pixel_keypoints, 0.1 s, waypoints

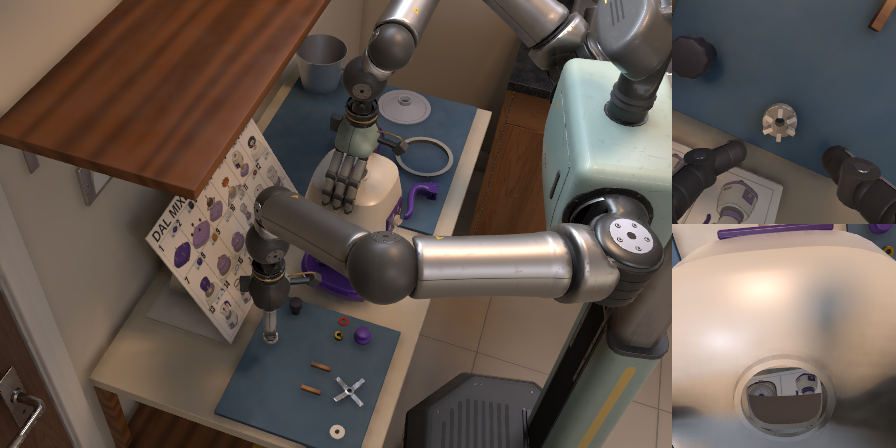R 38 -91 1448, -5 67 74, -43 65 -62, 126, tips 0 -82 141, 23 82 141, 0 83 141, -23 82 141. L -128 186 1463, -4 67 74, 6 74 -67, 46, tips 0 33 145, 23 -99 132, 0 -31 147, -23 -103 129. Base. Camera 1291, 5 -67 -74

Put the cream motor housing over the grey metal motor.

Rt500538510i500479508m500478508r500481507 L433585500434660501434622499t500500500i500496496m500500500r500500500 B500500500
